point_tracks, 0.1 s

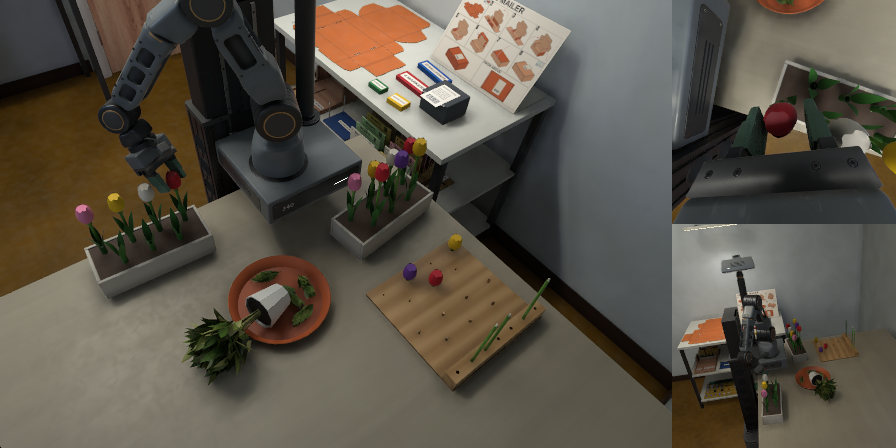R -401 -106 1166, 42 74 52, -47 67 -57, 47. Base. Camera 1058, 5 -64 -77
0: (138.4, 138.2, 1.104)
1: (178.9, 171.1, 1.185)
2: (160.5, 188.0, 1.147)
base: (0.000, 0.000, 0.000)

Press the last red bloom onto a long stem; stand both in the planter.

0: (135.0, 127.9, 1.081)
1: (176.4, 162.2, 1.162)
2: (157.5, 179.1, 1.124)
